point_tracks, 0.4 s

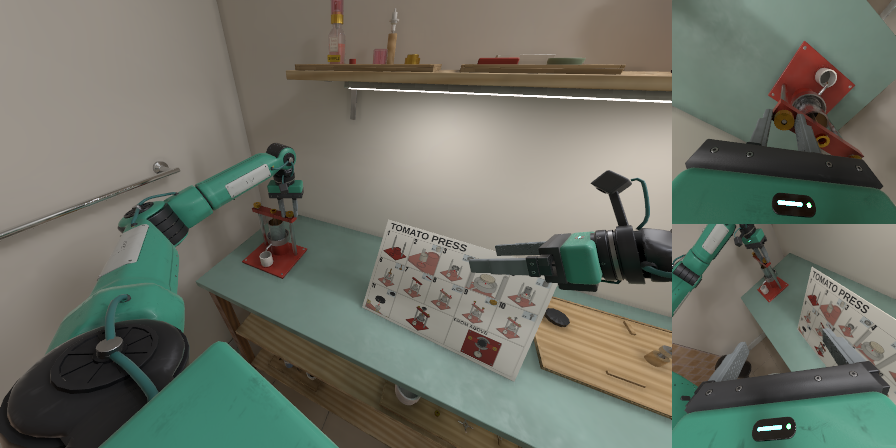R 269 57 385, -59 14 79, 78 -13 61, 110. L -168 -39 811, 0 81 58, -100 0 1, 34. Base. Camera 656, 0 -81 -58
0: (598.0, 254.0, 0.290)
1: (476.7, 265.6, 0.345)
2: (503.8, 248.6, 0.425)
10: (284.1, 181.8, 0.741)
11: (281.2, 212.3, 0.811)
12: (296.1, 212.3, 0.811)
base: (0.000, 0.000, 0.000)

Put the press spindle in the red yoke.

0: (598.0, 254.0, 0.290)
1: (476.6, 265.6, 0.345)
2: (503.7, 248.5, 0.425)
10: (282.4, 173.1, 0.719)
11: (279.6, 205.0, 0.791)
12: (294.9, 205.0, 0.791)
